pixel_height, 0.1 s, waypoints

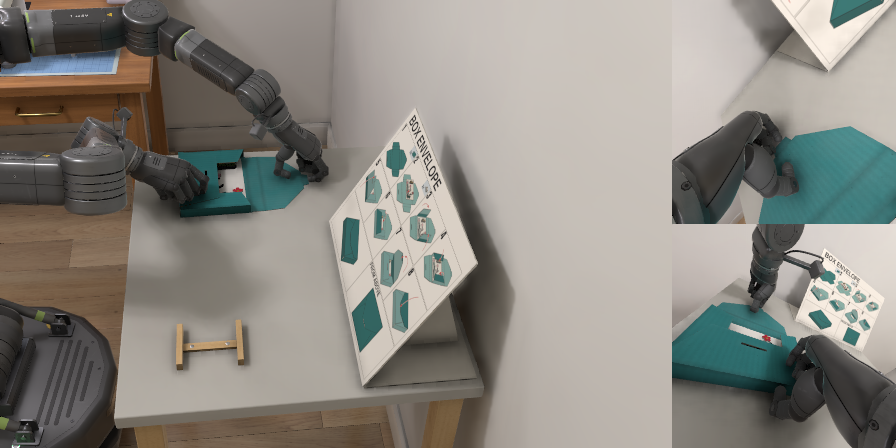R -259 1025 1287, 31 94 13, 95 -29 -14, 20, tips 17 22 106, 17 72 107, 6 43 74, -10 40 66, -22 39 60. L -36 1044 1382, -9 100 1, -99 -9 9, 21, tips 17 -22 106, 17 -72 107, 6 -44 74, -10 -40 66, -21 -39 59. Base. Camera 1042, 3 64 76, 100 -4 0

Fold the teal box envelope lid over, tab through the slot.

R188197015500499501497t501501500i500497500m500501500r500500500l500500500 L296180000499501496501t500500500i500500501m500500500r500500500l500499500 B500500500
